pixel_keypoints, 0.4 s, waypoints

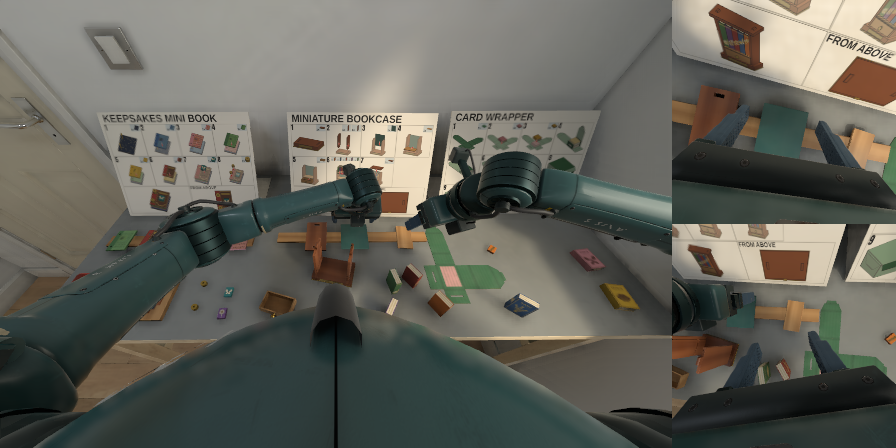R 198 -6 495, -13 24 96, 96 -22 19, 66. L 49 -15 637, -2 27 96, 100 -1 2, 93. Base. Head 0 50. Camera 539, 0 -65 -76

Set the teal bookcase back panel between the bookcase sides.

R624468500 L522486565536504553499504554 B500500500
